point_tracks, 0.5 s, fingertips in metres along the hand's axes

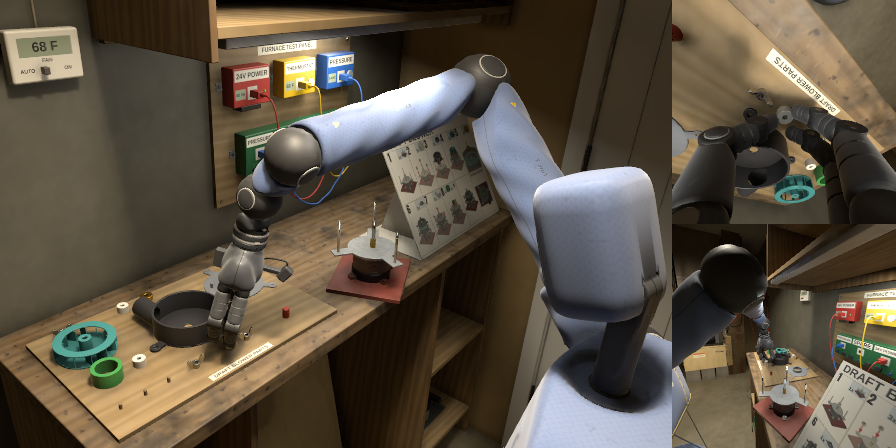R -196 192 1020, -27 90 34, -8 33 -94, 11, tips 0 -18 176, 15 18 178, -15 13 176. Base. Camera 654, 4 -91 -42
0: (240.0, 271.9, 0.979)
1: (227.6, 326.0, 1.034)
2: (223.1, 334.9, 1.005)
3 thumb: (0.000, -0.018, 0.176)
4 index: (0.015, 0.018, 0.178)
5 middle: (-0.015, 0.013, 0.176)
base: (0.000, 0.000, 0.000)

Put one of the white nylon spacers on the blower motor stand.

0: (262.3, 226.3, 1.006)
1: (249.6, 281.9, 1.060)
2: (245.7, 286.4, 1.041)
3 thumb: (0.000, -0.017, 0.176)
4 index: (0.015, 0.014, 0.177)
5 middle: (-0.015, 0.015, 0.177)
